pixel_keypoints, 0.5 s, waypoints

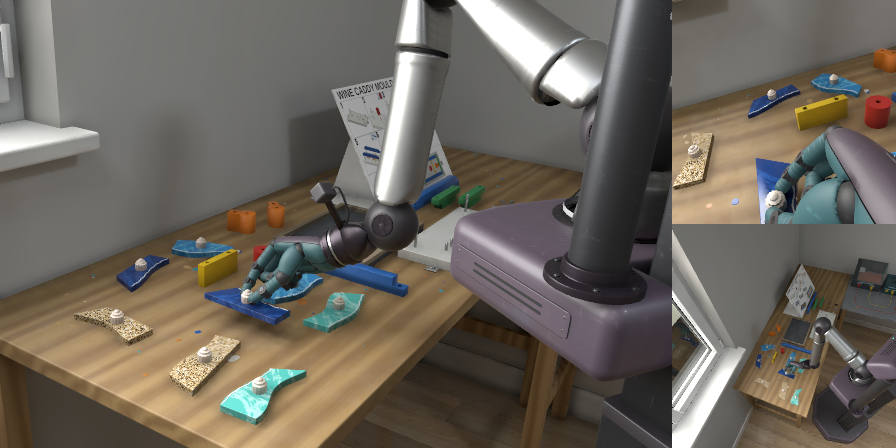R -126 102 1040, -69 72 -10, -47 -33 82, 5, tips 15 33 124, 15 62 126, 6 44 66, -10 40 59, -21 40 53. Camera 522, 6 -94 -35

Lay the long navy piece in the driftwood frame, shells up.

R493449530435523560435517557t501509497i501492498m500500497r500501499l500501498
